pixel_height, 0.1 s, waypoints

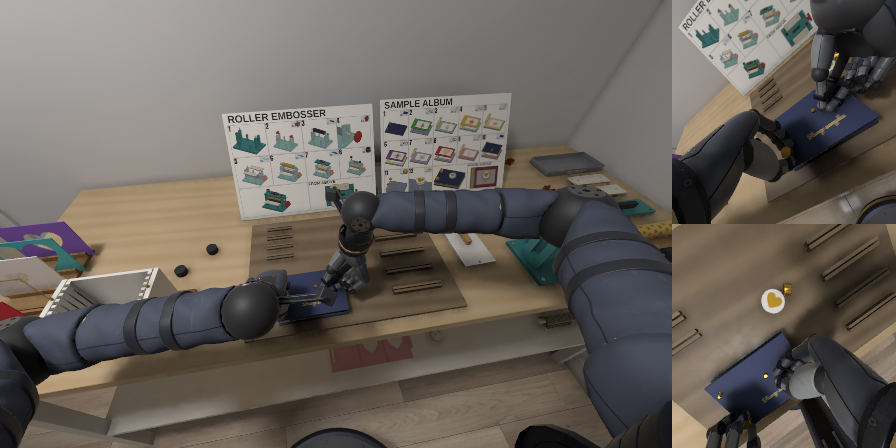R -21 527 319, -63 70 -33, 62 72 32, 0, tips 16 40 124, 24 50 125, 5 46 123, -9 41 61, -21 40 55. L -111 525 268, 1 100 -1, 16 -1 -99, 14, tips 15 -32 124, 23 -59 125, 6 -61 126, -9 -40 62, -21 -39 56. Base. Head -10 46. Camera 575, 0 72 70, 100 0 0

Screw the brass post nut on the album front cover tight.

R326286046499499500500t500504500i499497499m500504502r500500500l500500500 L282305049500513501486t501495499i499502499m499503499r500500499l500499498
